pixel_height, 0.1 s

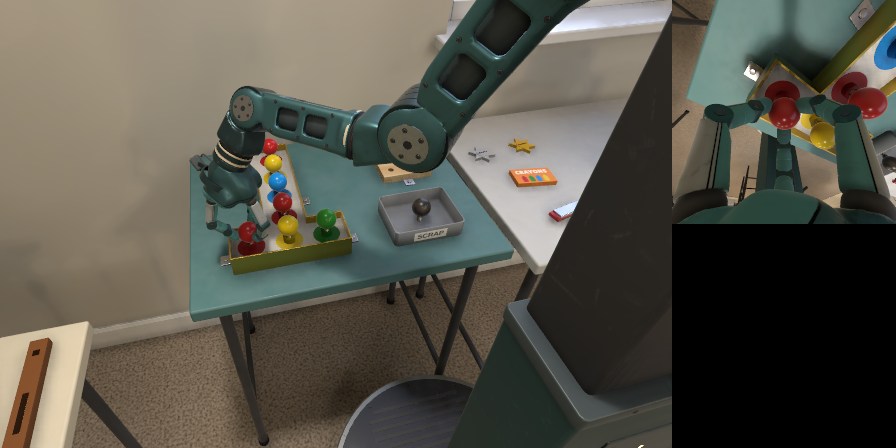R -170 562 586, 8 100 3, 93 -9 36, 32, tips 0 -24 152, 21 12 151, -21 12 151. Base. Camera 637, 0 68 73, 100 1 0

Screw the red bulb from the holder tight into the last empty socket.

R247229074500501501485t500511496i487492494m512494495 B500500500
